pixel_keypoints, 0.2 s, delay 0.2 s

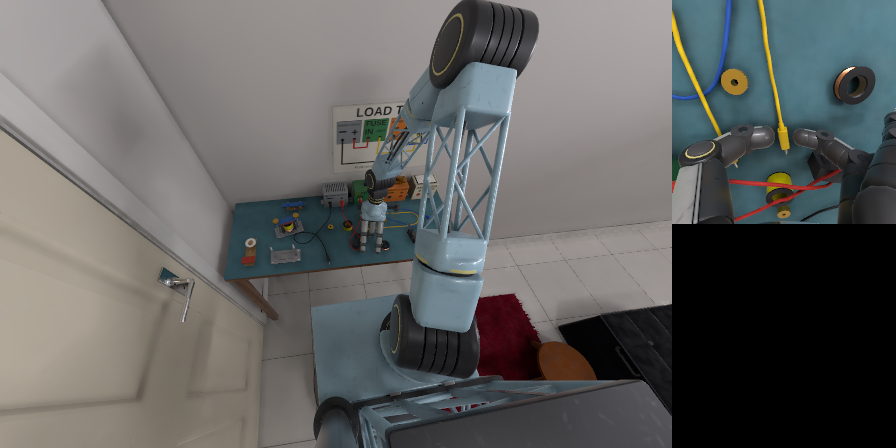R 148 22 1024, -2 65 76, -9 75 -65, 22, tips 0 -23 157, 30 125 156, 0 21 160, -30 125 157. Camera 1666, 0 -56 -83

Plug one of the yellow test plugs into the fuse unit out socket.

R536478501532502496532509505t500504501i500500500m500495500
